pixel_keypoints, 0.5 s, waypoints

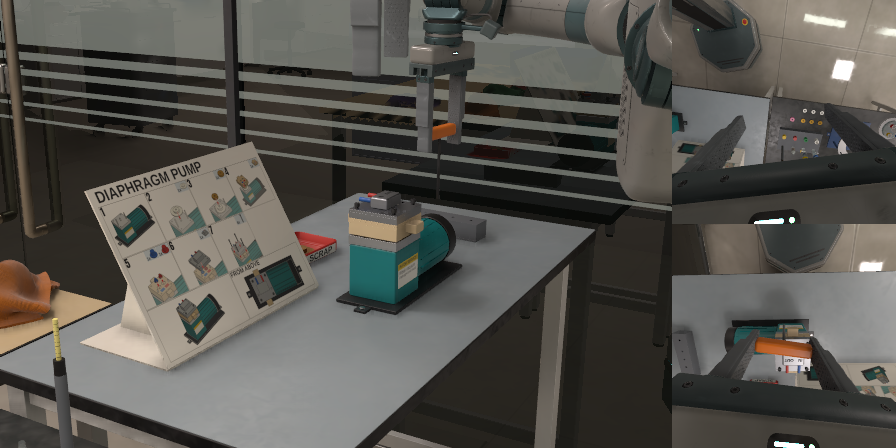R 179 -144 1618, 0 95 30, -65 23 -73, 79. L 44 -163 894, 0 95 30, -25 29 -93, 128. Base. Camera 640, 0 -96 -30

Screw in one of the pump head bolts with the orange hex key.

R606270500593366502613382496 L549096502530257501560230501 B500500500
